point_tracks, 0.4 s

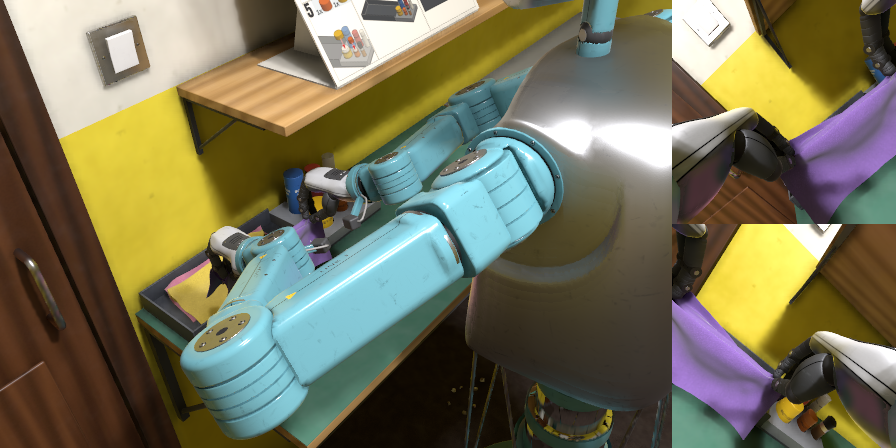R -42 -16 1145, -26 60 76, -71 -65 28, 0, tips 17 43 122, 22 56 125, 4 56 124. L -170 79 1038, -19 55 81, 71 65 -28, 0, tips 15 -42 122, 20 -55 125, 4 -54 124. Base. Camera 813, -9 -80 -60
0: (328.3, 170.2, 1.054)
1: (315.7, 218.0, 1.142)
2: (308.1, 210.8, 1.147)
3: (0.017, 0.043, 0.122)
4: (0.022, 0.056, 0.125)
5: (0.004, 0.056, 0.124)
10: (235.4, 231.4, 0.940)
11: (235.2, 275.2, 1.035)
12: (227.2, 267.0, 1.041)
13: (0.015, -0.042, 0.122)
14: (0.020, -0.055, 0.125)
15: (0.004, -0.054, 0.124)
base: (0.000, 0.000, 0.000)

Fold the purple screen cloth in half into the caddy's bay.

0: (324.1, 173.1, 1.049)
1: (310.8, 220.7, 1.136)
2: (303.2, 213.4, 1.142)
3: (0.018, 0.060, 0.115)
4: (0.020, 0.043, 0.119)
5: (0.004, 0.050, 0.122)
10: (229.1, 235.9, 0.935)
11: (228.9, 278.9, 1.030)
12: (220.9, 270.6, 1.035)
13: (0.018, -0.057, 0.115)
14: (0.020, -0.040, 0.119)
15: (0.004, -0.049, 0.122)
